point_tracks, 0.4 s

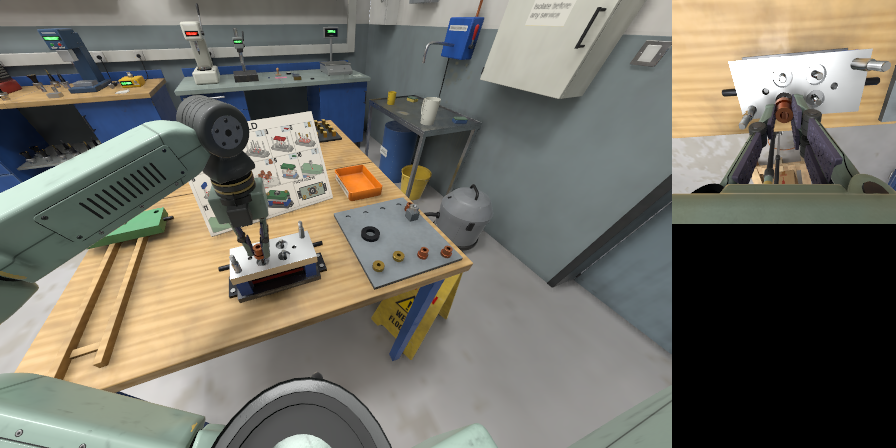R -166 47 473, 0 73 68, 97 -17 18, 19. Base. Camera 495, 0 -74 -68
0: (239.9, 199.6, 0.391)
1: (246.7, 247.1, 0.469)
2: (265.9, 243.5, 0.476)
base: (0.000, 0.000, 0.000)

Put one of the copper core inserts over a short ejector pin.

0: (243.4, 208.5, 0.405)
1: (250.5, 253.1, 0.483)
2: (267.1, 249.8, 0.490)
